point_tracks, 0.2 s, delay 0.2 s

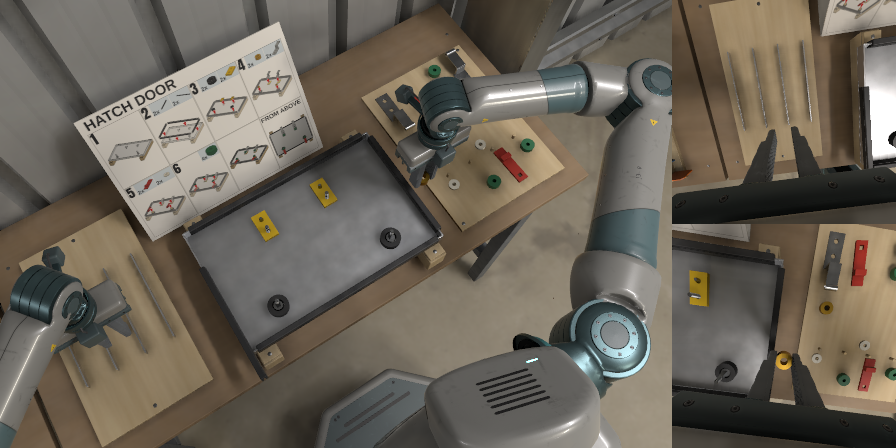R 173 -95 1191, 0 37 93, 85 -49 19, 25. L -385 192 1035, 0 37 93, 84 -50 20, 26. Base. Camera 1169, 0 -37 -93
0: (430.5, 146.0, 1.079)
1: (412.2, 180.7, 1.187)
2: (430.8, 169.9, 1.195)
10: (86.7, 318.3, 0.924)
11: (125.5, 326.5, 1.040)
12: (101.3, 340.6, 1.031)
base: (0.000, 0.000, 0.000)

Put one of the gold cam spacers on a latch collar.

0: (405.5, 185.1, 1.021)
1: (390.9, 217.0, 1.129)
2: (406.3, 208.0, 1.136)
10: (86.5, 318.4, 0.924)
11: (125.4, 326.6, 1.040)
12: (101.2, 340.7, 1.031)
